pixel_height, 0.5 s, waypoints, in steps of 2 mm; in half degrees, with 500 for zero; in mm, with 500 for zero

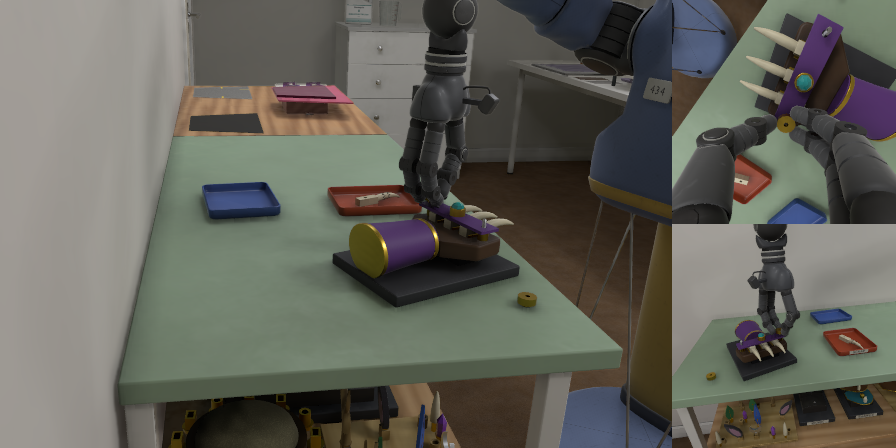R 162 303 997, 0 100 0, -65 0 -76, 16, tips 0 -20 177, 15 17 178, -15 18 178. Camera 1225, 1 34 94, 100 -3 0

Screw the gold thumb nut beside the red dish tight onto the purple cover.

R433187462500390500508t500496500i500505500m500505500
